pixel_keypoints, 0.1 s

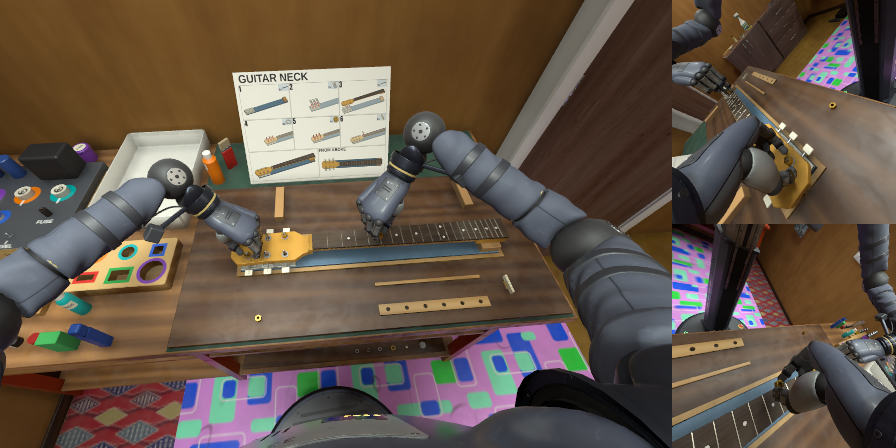R 95 20 625, 0 59 81, -71 57 -41, 2, tips 16 35 124, 16 57 125, 7 46 63, -10 43 55, -22 42 51. L -202 66 657, 0 59 81, -96 -21 16, 12, tips 15 -28 124, 15 -65 125, 7 -44 70, -10 -41 62, -22 -40 56. Base. Head -9 54. Camera 1493, 0 -59 -81

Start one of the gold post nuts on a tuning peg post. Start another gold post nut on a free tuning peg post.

R545458503541510501536515505t501511497i502489496m500500500r500500500l500500500 L396496502407540500415544502t500492499i501506499m500501503r500501504l501500502 B500500500
